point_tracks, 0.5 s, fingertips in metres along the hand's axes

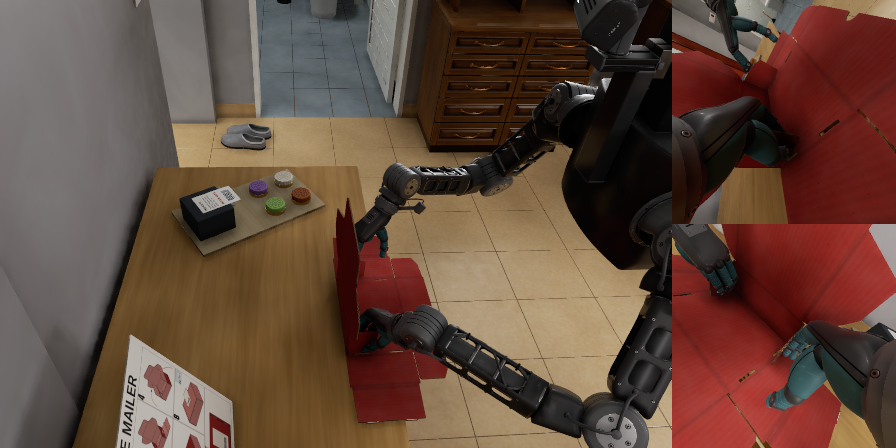R 86 90 1378, 2 83 56, -87 29 -40, 69, tips 15 5 124, 18 87 125, 4 89 126, -12 90 122. L 69 277 1205, -47 71 52, 22 67 -71, 0, tips 14 -40 123, 20 -52 124, 4 -51 124, -12 -49 120. Base. Camera 1017, 5 -75 -66
0: (368.5, 219.5, 1.310)
1: (382.0, 252.2, 1.395)
2: (353.3, 263.0, 1.360)
3 thumb: (0.015, 0.005, 0.124)
4 index: (0.018, 0.087, 0.125)
5 middle: (0.004, 0.089, 0.126)
6 ring: (-0.012, 0.090, 0.122)
10: (392.7, 311.1, 1.143)
11: (366.1, 347.5, 1.198)
12: (363.8, 340.3, 1.213)
13 thumb: (0.014, -0.040, 0.123)
14 index: (0.020, -0.052, 0.124)
15 middle: (0.004, -0.051, 0.124)
16 ring: (-0.012, -0.049, 0.120)
base: (0.000, 0.000, 0.000)

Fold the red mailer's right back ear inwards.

0: (406.6, 219.8, 1.280)
1: (407.7, 257.4, 1.363)
2: (379.7, 262.3, 1.316)
3 thumb: (0.015, 0.004, 0.125)
4 index: (0.025, 0.090, 0.125)
5 middle: (0.004, 0.090, 0.126)
10: (392.7, 318.8, 1.158)
11: (368.0, 355.2, 1.214)
12: (365.7, 348.1, 1.228)
13 thumb: (0.020, -0.073, 0.106)
14 index: (0.020, -0.034, 0.116)
15 middle: (0.005, -0.042, 0.119)
16 ring: (-0.011, -0.046, 0.119)
